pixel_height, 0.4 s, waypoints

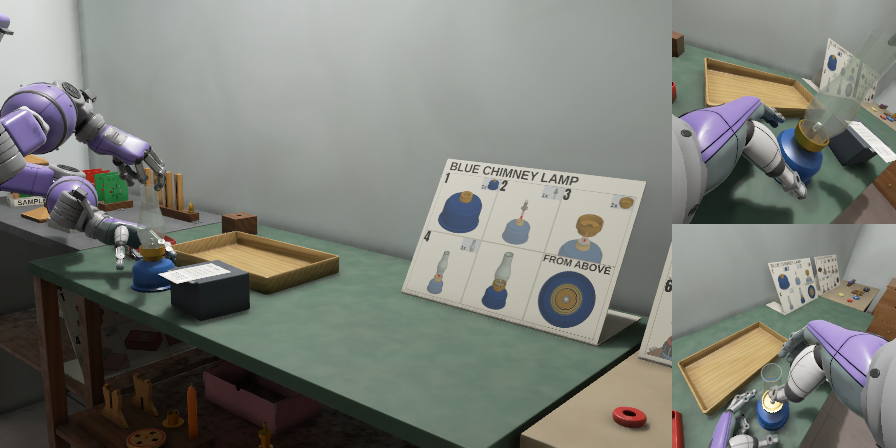R -390 254 1487, 14 87 47, 96 0 -29, 50, tips 15 14 124, 24 79 126, 6 79 125, -10 40 66. L -406 434 1532, 49 54 -68, -81 -1 -58, 96, tips 15 12 123, 24 -105 124, 7 -106 125, -10 -41 66. Base. Camera 482, 0 22 97, 100 0 0

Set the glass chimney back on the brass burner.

R119162280500500500500t500500500i500500500m500499500r500500500 L137225104t500499500i500500500m500500500r500500500 B500500500
